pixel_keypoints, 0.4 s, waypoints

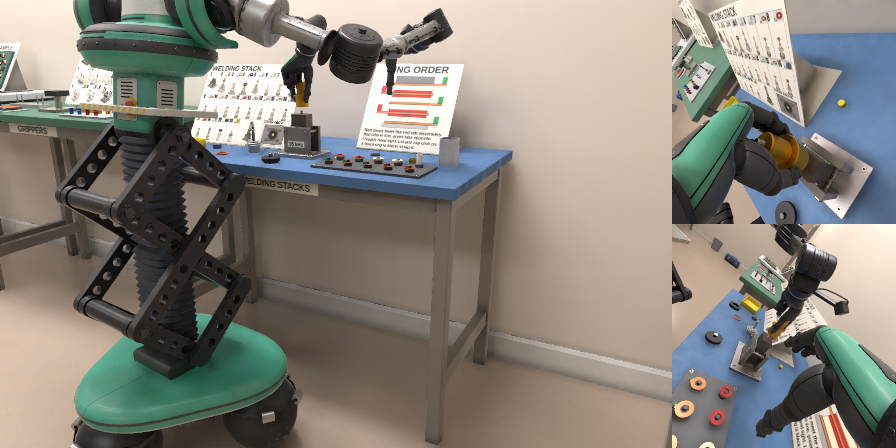R 99 -384 1457, -33 79 52, -72 -56 40, 96, tips 15 -12 123, 21 106 124, 4 106 125, -13 107 122, -28 104 102. L -103 -378 1634, 1 96 29, 54 24 -81, 31, tips 15 -22 124, 24 -69 126, 7 -68 125, -11 -42 56, -22 -42 51. Base. Camera 1049, -1 -95 -30

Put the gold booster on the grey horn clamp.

R553220500t500500500i500500500m500500500r500500500 L465254498468317505462316497t501484496i499510498m500509497r501501500l500500500 B500500500
